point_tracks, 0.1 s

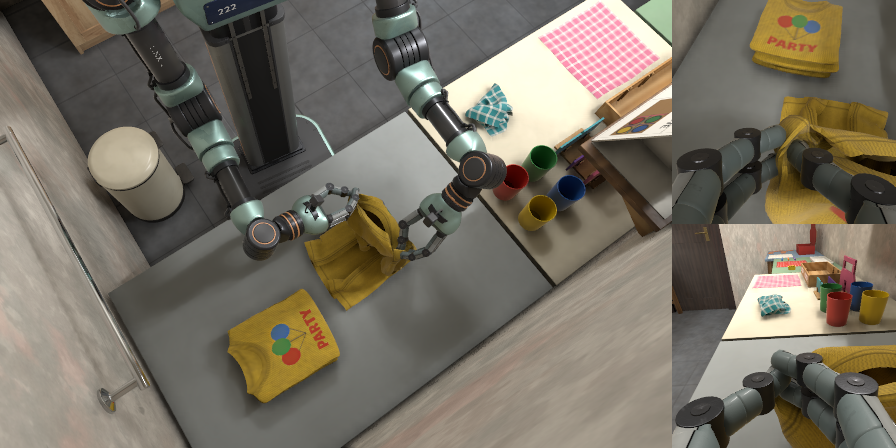R 35 -64 1117, 79 -41 44, 56 78 -27, 0, tips 0 -4 145, 12 -1 146, -12 3 148. L 150 55 1072, -56 67 50, -64 -72 25, 0, tips 0 10 147, 12 -7 147, -12 -6 148. Base. Camera 1197, 1 -33 -94
0: (306.5, 216.5, 1.063)
1: (348.1, 191.1, 1.119)
2: (353.2, 198.0, 1.114)
3: (0.000, -0.004, 0.145)
4: (0.012, -0.001, 0.146)
5: (-0.012, 0.003, 0.148)
10: (442.2, 210.4, 1.012)
11: (402.0, 245.0, 1.074)
12: (408.3, 251.9, 1.069)
13: (0.000, 0.010, 0.147)
14: (0.012, -0.007, 0.147)
15: (-0.012, -0.006, 0.148)
base: (0.000, 0.000, 0.000)

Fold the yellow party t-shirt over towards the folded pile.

0: (305.3, 216.9, 1.063)
1: (346.7, 191.7, 1.120)
2: (351.8, 198.6, 1.114)
3: (0.000, 0.008, 0.139)
4: (0.012, -0.009, 0.142)
5: (-0.012, -0.010, 0.141)
10: (440.8, 211.4, 1.013)
11: (400.7, 246.1, 1.075)
12: (407.0, 252.9, 1.070)
13: (0.000, -0.005, 0.140)
14: (0.012, 0.004, 0.142)
15: (-0.012, 0.006, 0.143)
